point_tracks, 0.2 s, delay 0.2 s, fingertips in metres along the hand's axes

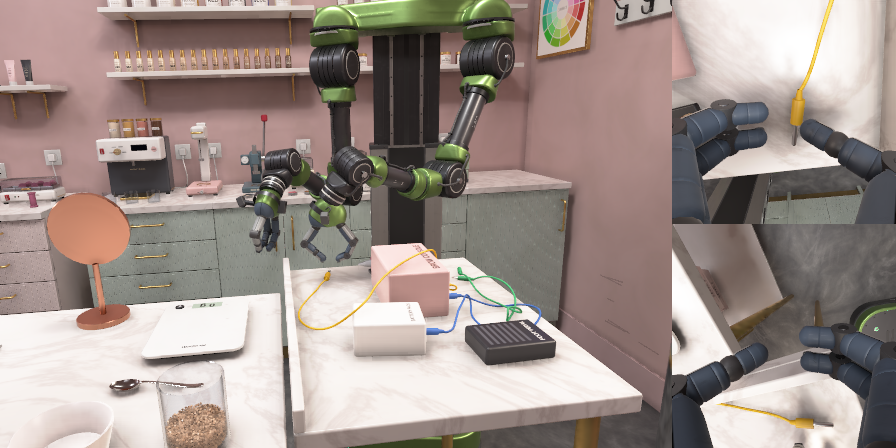R -184 68 1150, -15 99 8, 20 -5 98, 24, tips 0 -21 129, 12 20 131, -12 20 130. L -11 91 1122, 8 99 11, -98 6 17, 24, tips 0 21 129, 12 -20 130, -12 -20 130. Base. Camera 401, -3 -97 -24
0: (267.2, 202.4, 1.140)
1: (257.3, 251.5, 1.129)
2: (263.7, 249.6, 1.172)
3 thumb: (0.000, -0.021, 0.129)
4 index: (0.012, 0.020, 0.131)
5 middle: (-0.012, 0.020, 0.130)
10: (326.4, 211.2, 1.109)
11: (321.6, 261.2, 1.125)
12: (339.7, 260.3, 1.118)
13 thumb: (0.000, 0.021, 0.129)
14 index: (0.012, -0.020, 0.130)
15 middle: (-0.012, -0.020, 0.130)
base: (0.000, 0.000, 0.000)

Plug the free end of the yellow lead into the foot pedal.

0: (265.9, 202.1, 1.142)
1: (255.4, 251.0, 1.129)
2: (262.0, 249.2, 1.173)
3 thumb: (0.000, -0.022, 0.130)
5 middle: (-0.012, 0.020, 0.131)
10: (321.5, 215.5, 1.096)
11: (317.0, 264.6, 1.125)
12: (335.2, 263.3, 1.123)
